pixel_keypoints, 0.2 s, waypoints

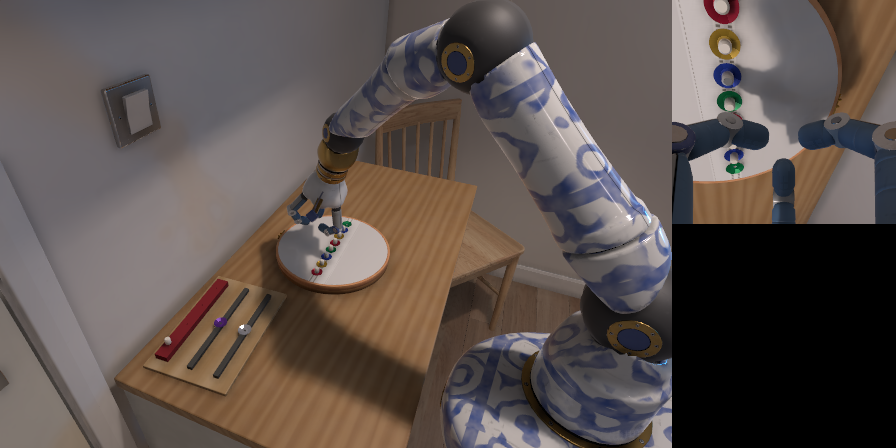R -46 -2 929, -24 63 74, -66 -66 35, 26, tips 0 -21 132, 18 10 132, -18 10 132. Base. Camera 626, 3 -82 -58

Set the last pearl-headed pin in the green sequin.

R478463454466522465454503457t500501500i500500500m500500500 B500500500
